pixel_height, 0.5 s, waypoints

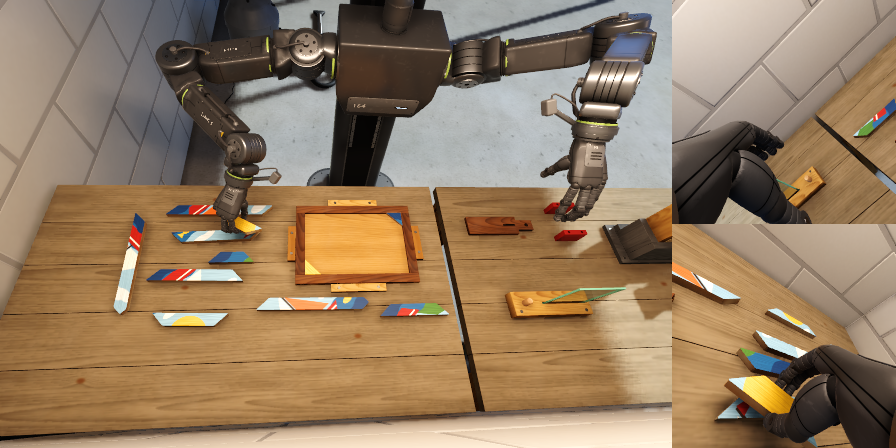R -191 764 413, 0 100 0, -46 0 -89, 24, tips 13 21 105, 20 57 105, 5 58 105, -8 34 48, -18 34 44. L 455 514 364, 0 100 0, -1 0 100, 81, tips 13 10 103, 18 -89 104, 3 -90 105, -11 -90 102, -24 -88 86. Base. Camera 826, 6 87 48, 100 -7 0

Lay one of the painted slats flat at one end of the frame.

R267232063500502500486t501516496i499492498m500492497r500500500l500500500 L552193313500500500500 B500500500
